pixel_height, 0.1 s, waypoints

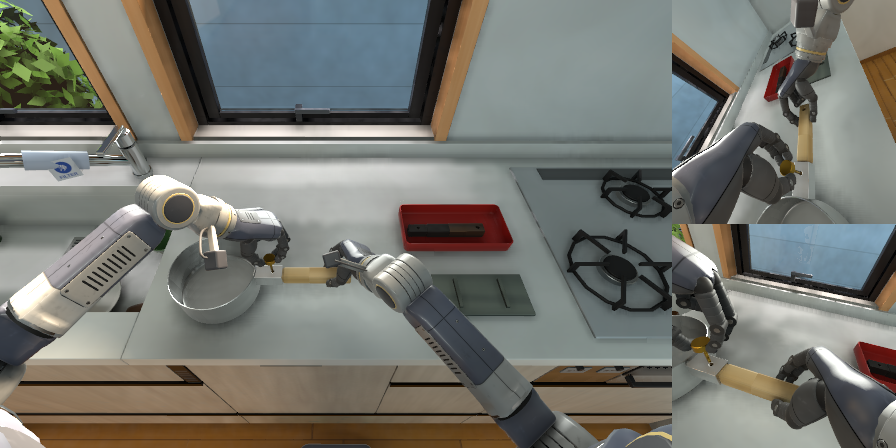R -10 610 367, -48 88 2, 3 -1 100, 23, tips 15 29 124, 24 66 125, 6 66 125, -10 43 56, -22 42 51. L -132 549 367, 0 100 0, -87 0 -50, 16, tips 15 -31 124, 23 -62 125, 6 -62 125, -10 -43 56, -22 -42 50. Base. Camera 672, 0 77 64, 100 0 0

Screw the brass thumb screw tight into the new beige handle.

R330273063500499501486t501521493i499490497m500490496r500500500l500500500 L269259118500499500484t500487496i499505498m500509496r501501501l501501501 B500500500
